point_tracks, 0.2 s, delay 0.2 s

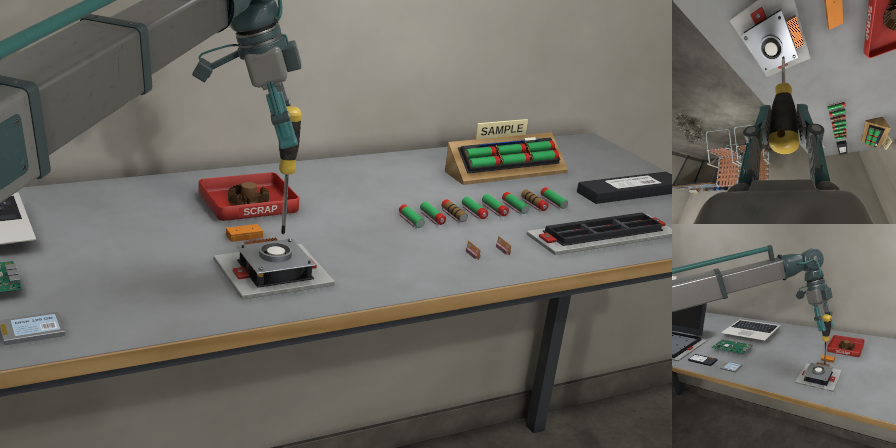R -72 -135 1419, 24 88 42, -4 -42 91, 33. Camera 1501, 7 -91 -42
0: (263.6, 53.8, 1.369)
1: (285.6, 137.4, 1.395)
2: (286.0, 125.4, 1.443)

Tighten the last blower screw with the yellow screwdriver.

0: (270.5, 65.9, 1.314)
1: (285.6, 138.7, 1.389)
2: (273.3, 135.9, 1.396)
